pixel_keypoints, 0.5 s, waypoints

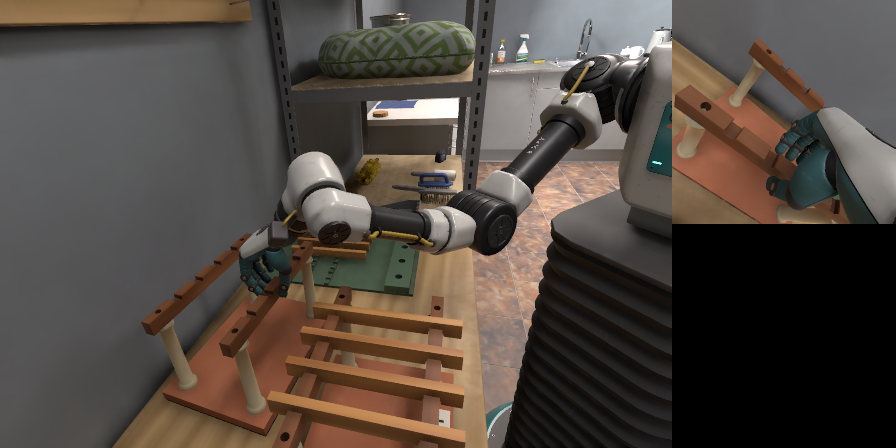R -113 113 629, 10 87 48, -95 -6 30, 27, tips 15 26 125, 21 68 125, 4 68 125, -12 68 122, -27 66 110. Base. Camera 583, -9 -88 -47

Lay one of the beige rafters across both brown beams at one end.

R419493487444585489423581487t500503500i500500500m500499500r500499499l500503500 B500500500
